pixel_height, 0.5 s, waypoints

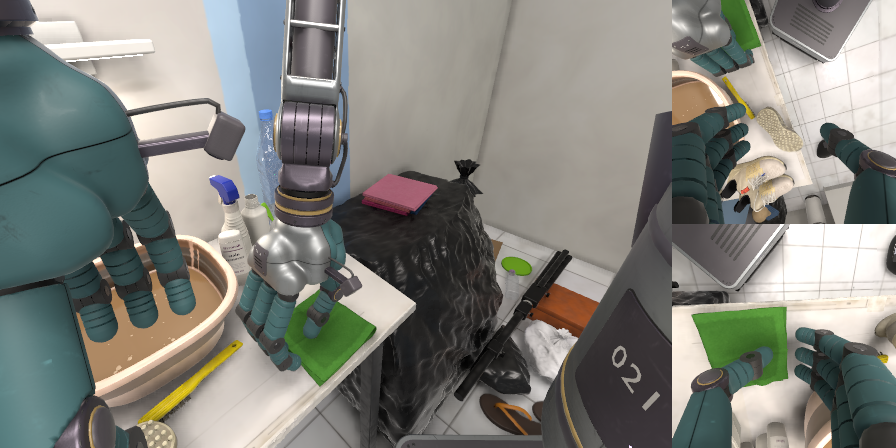R -88 466 362, -13 98 -13, -73 -19 -66, 38, tips 0 -34 232, 37 31 235, 0 32 234, -37 32 235. L -173 231 149, 0 100 0, 43 0 -91, 126, tips 0 78 232, 37 -76 235, 0 -76 235, -37 -76 235. Camera 519, -2 54 84, 100 4 0

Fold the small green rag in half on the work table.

R318297094513496487507t500497500i500504500m500503500r500503500 L133369288500500500501t500500500i500500500m500500500r500500500
